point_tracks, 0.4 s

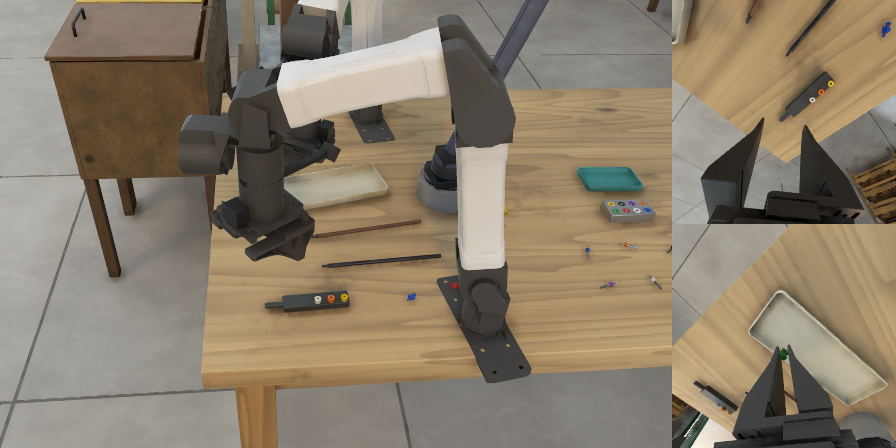R -107 -96 1094, -12 80 59, 33 -53 78, 11. L -67 28 901, -5 76 65, 65 52 -55, 50. Camera 708, 4 -76 -64
0: (278.2, 105.6, 1.023)
1: (269.9, 172.1, 1.082)
2: (277.2, 163.9, 1.106)
10: (288.0, 175.2, 0.822)
11: (303.5, 255.8, 0.881)
12: (273.8, 229.9, 0.920)

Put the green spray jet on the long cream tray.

0: (277.3, 116.5, 1.028)
1: (273.7, 180.4, 1.094)
2: (280.0, 171.9, 1.115)
10: (288.1, 175.2, 0.822)
11: (303.5, 255.9, 0.881)
12: (273.9, 229.9, 0.920)
